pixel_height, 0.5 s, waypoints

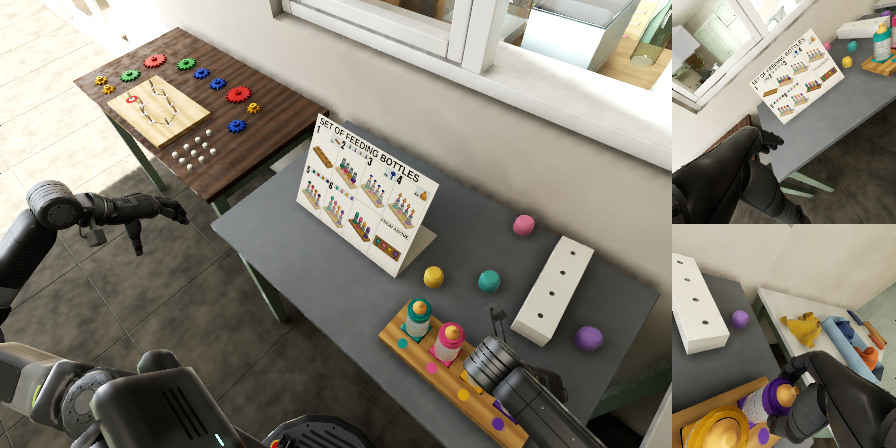R 289 831 174, 0 100 0, 99 0 -13, 46, tips 15 16 124, 24 77 125, 6 76 125, -10 43 56, -22 42 51. L -462 680 490, 1 100 0, -72 0 -69, 96, tips 15 12 123, 21 -106 124, 4 -106 125, -13 -107 122, -28 -104 102. Base. Camera 974, -8 81 58, 100 10 0

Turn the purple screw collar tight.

R525391142500411501512t500493500i500508500m500508500r500499502l500499501 L161234294500500500500 B500500500
